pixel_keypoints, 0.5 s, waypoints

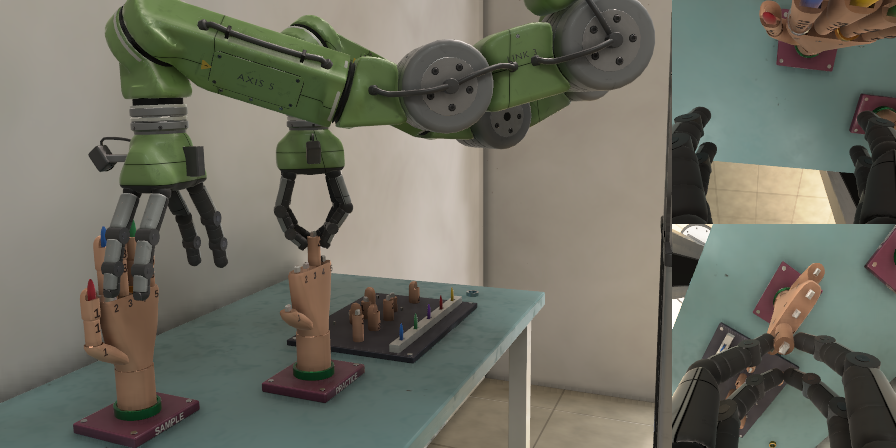R -32 18 1018, 3 99 17, -99 5 -12, 15, tips 18 -15 146, 18 16 146, -18 6 145, -18 -8 145. L -181 50 799, 3 99 16, 39 -16 91, 126, tips 18 74 147, 18 -74 147, -18 -74 147, -18 74 147. Base. Camera 1185, -3 -99 -16

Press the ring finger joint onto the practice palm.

R473390500494516501458519499t500491500i500509500m500517501r500486501 L327403500371546500292591500 B500500500
